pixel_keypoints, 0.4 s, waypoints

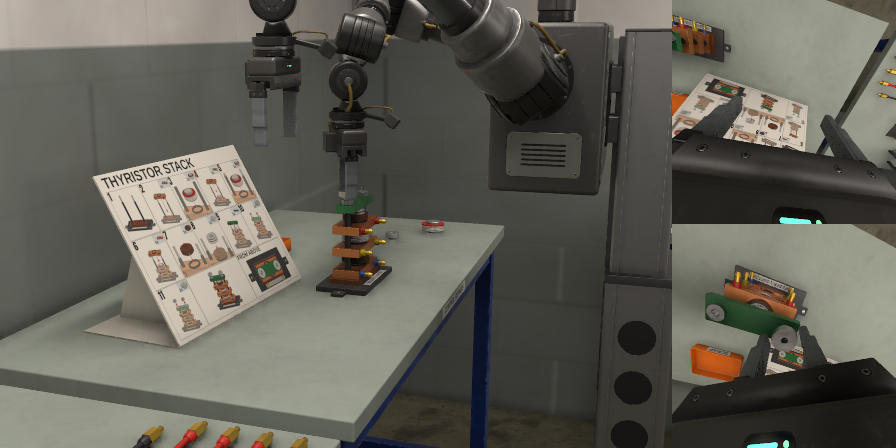R 22 -62 1631, 0 98 22, 22 21 -95, 41. L -95 -143 1367, 1 98 22, -32 21 -92, 110. Base. Camera 487, 0 -98 -22

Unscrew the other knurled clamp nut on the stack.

R511355500508446495513453505 L438250500 B500500500
